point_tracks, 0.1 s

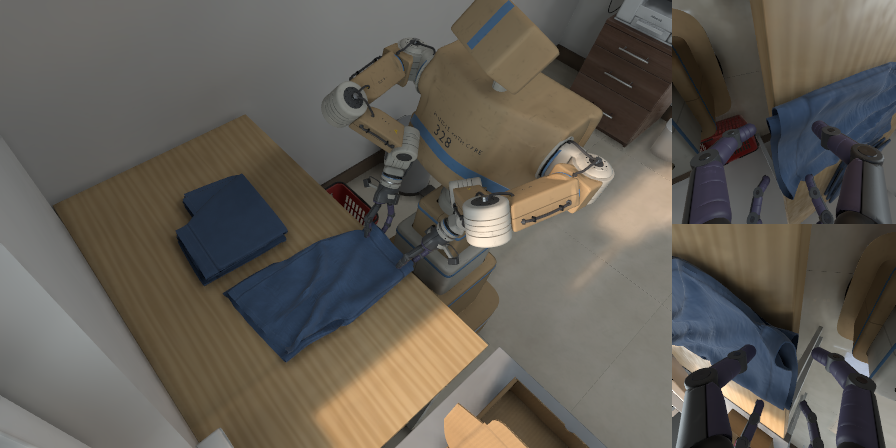R 120 20 1402, -23 89 39, 67 -15 73, 65, tips 0 -41 146, 0 41 147. L 207 107 1342, -55 56 61, -67 15 -73, 65, tips 0 41 146, 0 -41 146. Base. Camera 1157, 4 -60 -80
0: (386.1, 192.7, 1.355)
1: (366.4, 232.0, 1.371)
2: (383.7, 227.4, 1.433)
3: (0.000, -0.041, 0.146)
4: (0.000, 0.041, 0.147)
10: (436.3, 237.5, 1.268)
11: (399.1, 263.6, 1.310)
12: (415.6, 257.5, 1.373)
13: (0.000, 0.041, 0.146)
14: (0.000, -0.041, 0.146)
base: (0.000, 0.000, 0.000)

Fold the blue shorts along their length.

0: (385.1, 195.1, 1.368)
1: (365.6, 234.2, 1.378)
2: (382.4, 230.3, 1.442)
10: (435.9, 240.8, 1.278)
11: (398.0, 265.9, 1.318)
12: (414.1, 260.4, 1.382)
